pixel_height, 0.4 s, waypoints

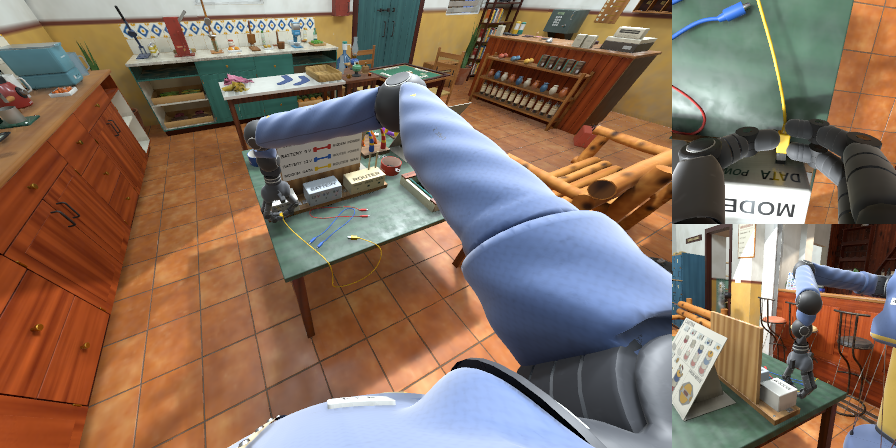R -229 665 681, 1 100 -4, -88 -1 -47, 6, tips 0 -16 158, 15 11 159, -15 14 160. Base. Camera 710, 0 72 69, 100 0 0

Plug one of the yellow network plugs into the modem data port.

R281215050500500500494t500518487i500485491m500482490 B500500500
